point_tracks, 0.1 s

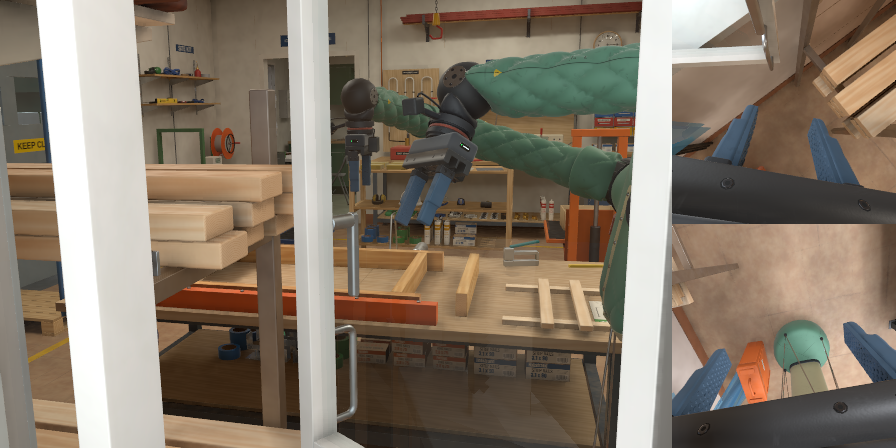R 60 -99 1625, 2 98 18, 27 -18 95, 110. L 114 -12 960, -40 90 -19, -43 0 90, 50. Camera 1527, -2 -98 -18
0: (359.0, 133.0, 1.603)
1: (353.3, 185.9, 1.563)
2: (365.8, 179.4, 1.686)
10: (444.2, 142.0, 0.982)
11: (401.0, 215.0, 0.991)
12: (427.2, 214.6, 0.928)

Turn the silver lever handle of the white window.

0: (359.1, 133.0, 1.603)
1: (353.3, 185.8, 1.563)
2: (365.9, 179.4, 1.686)
10: (443.5, 153.2, 0.973)
11: (392.1, 221.3, 0.969)
12: (422.9, 222.0, 0.909)
